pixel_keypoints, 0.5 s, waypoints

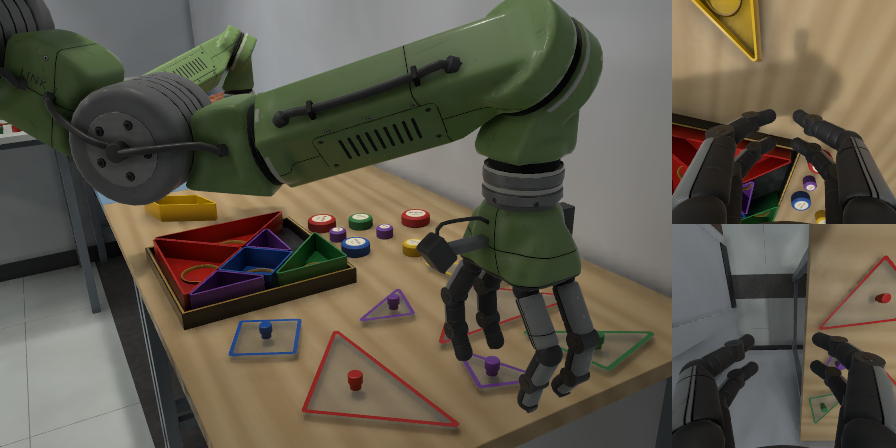R 150 119 523, 5 93 36, -45 -30 84, 64, tips 18 -40 147, 18 40 147, -18 40 147, -18 -40 147. L -174 -84 1212, 5 93 36, 77 -27 58, 18, tips 18 17 147, 18 -17 146, -18 -17 147, -18 17 146. Base. Camera 444, -5 -93 -36

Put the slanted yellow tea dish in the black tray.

R680513500710745496639669503t500500500i500500500m500500500r500500500 L349343565361422569352431557i500500500m500500500r500500500 B500500500
